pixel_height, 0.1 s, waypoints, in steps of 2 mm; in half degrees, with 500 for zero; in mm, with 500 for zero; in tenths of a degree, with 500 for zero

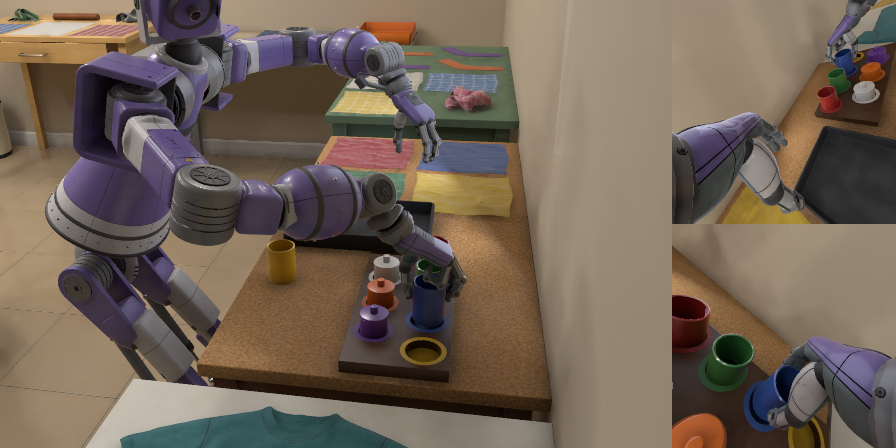R 150 658 1064, 1 100 0, 100 -1 -5, 51, tips 15 13 124, 24 78 125, 6 79 125, -10 43 56. L 165 558 1513, 0 100 0, -71 0 71, 72, tips 15 -3 124, 24 -90 126, 6 -90 126, -10 -40 66. Base. Camera 1541, -1 44 90, 100 2 0

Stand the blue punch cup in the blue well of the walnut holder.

R426293440500500500485t502517498i498492499m500491498r500499500 L413151491500500500501t501500500i500500500m500500500r500500499 B500500500
